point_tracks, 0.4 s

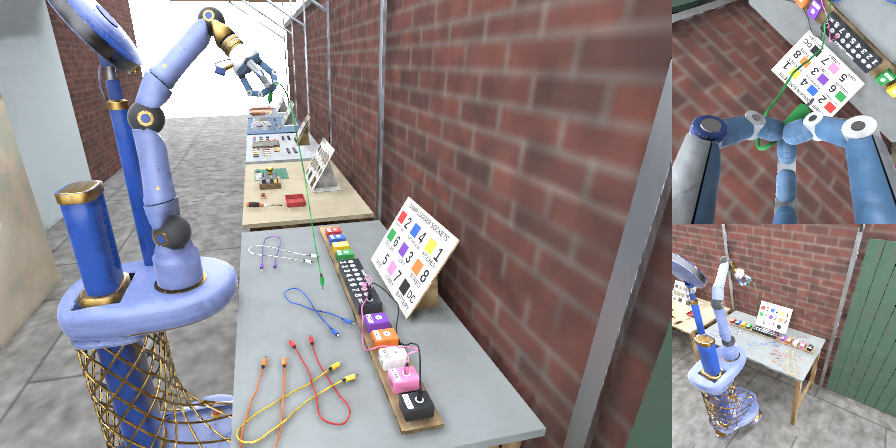R -185 -377 1139, 65 75 7, -10 -1 99, 0, tips 0 -7 133, 6 4 129, -7 7 134. Base. Camera 1618, -2 -92 -38
0: (241.8, 57.3, 1.131)
1: (269.8, 89.3, 1.129)
2: (270.2, 91.6, 1.149)
3: (0.000, -0.007, 0.133)
4: (0.006, 0.004, 0.129)
5: (-0.007, 0.007, 0.134)
base: (0.000, 0.000, 0.000)

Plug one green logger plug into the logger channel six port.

0: (240.9, 56.2, 1.147)
1: (269.5, 86.6, 1.145)
2: (270.0, 88.9, 1.165)
3: (0.000, 0.003, 0.125)
4: (-0.002, -0.001, 0.123)
5: (0.006, -0.004, 0.122)
